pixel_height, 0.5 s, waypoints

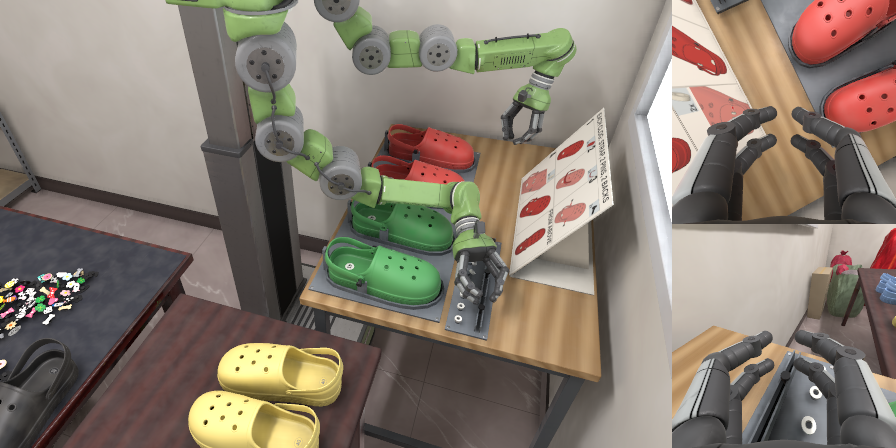R 300 828 705, 8 31 -95, -100 0 -8, 24, tips 18 -20 147, 18 20 147, -18 20 147, -18 -20 147. L 483 747 1210, -29 94 -19, -67 -6 74, 16, tips 18 16 147, 18 -16 146, -18 -16 147, -18 16 147. Base. Camera 898, -2 66 75, 100 3 0

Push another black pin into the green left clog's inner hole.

R483299048501500500500i500500500m500500500r500500500 L514136151500500500499i500499500m500500500r500500500 B500500500
